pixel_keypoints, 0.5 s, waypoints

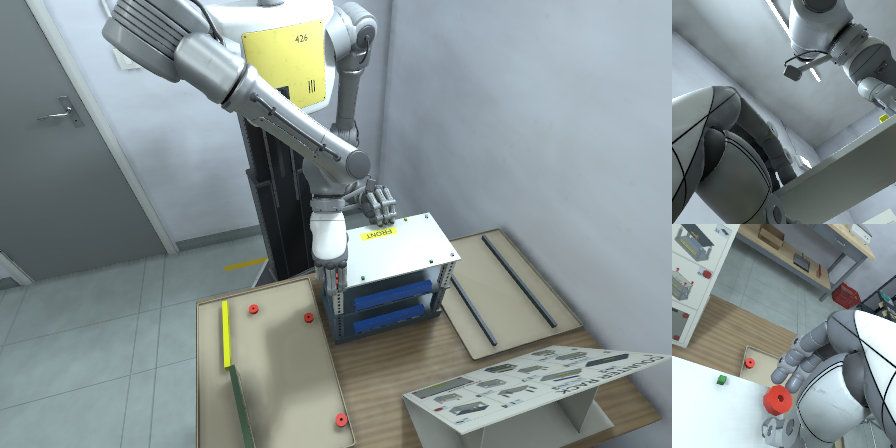R 2 111 732, 2 71 71, -1 71 -71, 33, tips 15 26 134, 26 75 135, 7 76 135, -11 43 71. L 116 -1 845, 28 74 -61, 0 64 77, 25, tips 11 -2 133, 22 -42 120, 5 -43 116, -11 -41 117. Base. Camera 871, -2 -71 -71

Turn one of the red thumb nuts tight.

R499520500500566495500591505t500504501i500492500m500494501r500500500 L530449501545507498547492504t500501500i500501500m500500500r500499496 B500500500
